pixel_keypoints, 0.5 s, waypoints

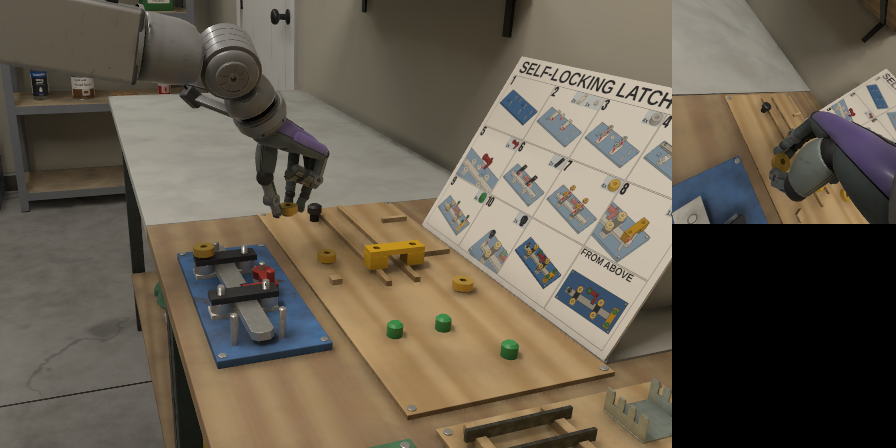R -67 -27 921, -2 94 35, 64 -26 73, 18, tips 15 29 122, 24 61 122, 6 65 122, -8 29 65, -17 31 57. Base. Camera 376, 3 -94 -35

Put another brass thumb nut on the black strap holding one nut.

R411358443410499448417490442t502511497i499494498m499496498r500500498l500500501 B500500500
